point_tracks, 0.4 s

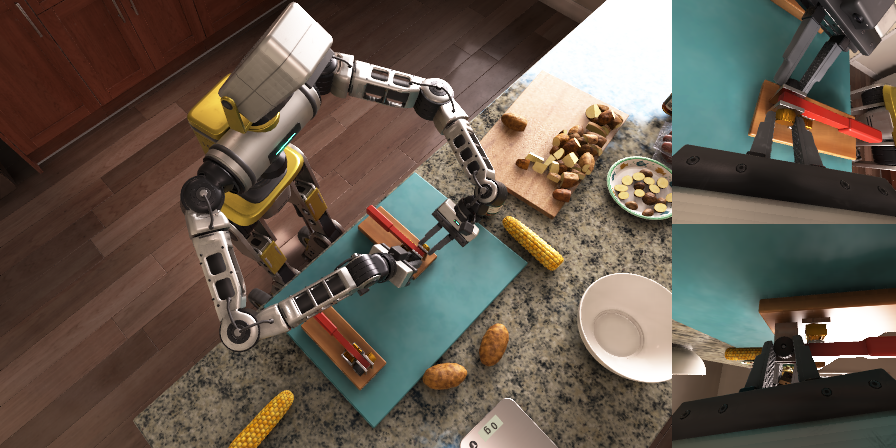R 191 91 1191, 63 -6 78, -67 -55 50, 24. L 235 56 1211, -62 62 49, -68 -73 8, 23. Base. Camera 1191, -4 -44 -90
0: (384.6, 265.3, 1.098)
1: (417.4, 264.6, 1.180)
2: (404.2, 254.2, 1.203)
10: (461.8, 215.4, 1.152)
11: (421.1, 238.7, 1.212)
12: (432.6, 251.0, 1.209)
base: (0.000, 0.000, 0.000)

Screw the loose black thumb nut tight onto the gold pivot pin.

0: (403.9, 284.9, 1.088)
1: (413.7, 263.0, 1.194)
2: (409.1, 256.8, 1.190)
10: (441.6, 200.5, 1.181)
11: (423.7, 243.1, 1.219)
12: (429.5, 246.2, 1.205)
